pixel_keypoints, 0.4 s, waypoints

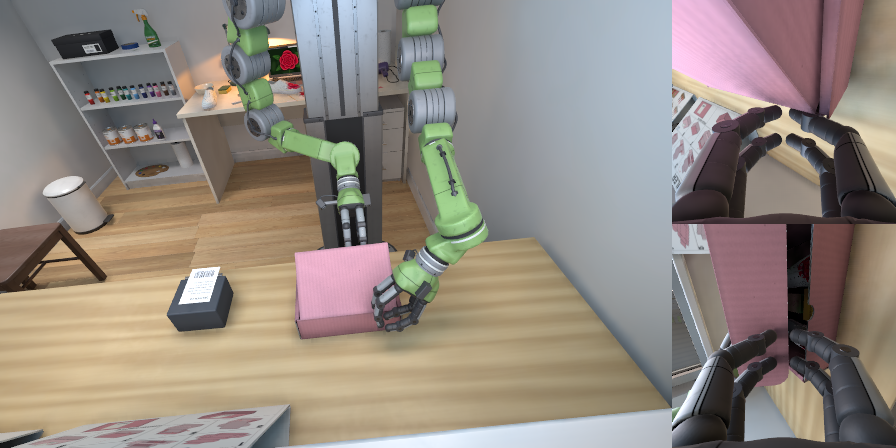R 49 56 800, 10 95 -28, 4 28 96, 14, tips 18 -15 147, 18 15 147, -18 15 147, -18 -17 147. L 103 201 678, -51 78 36, 86 45 23, 7, tips 18 13 145, 18 -10 145, -18 -10 145, -18 10 145. Base. Camera 683, -9 -76 -64

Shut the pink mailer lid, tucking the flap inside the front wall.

R513471498519536510518539496t500507500i500494500m500493500r500508500 L572539501550607510537600510t500502501i500496501m500496501r500504501 B500501500
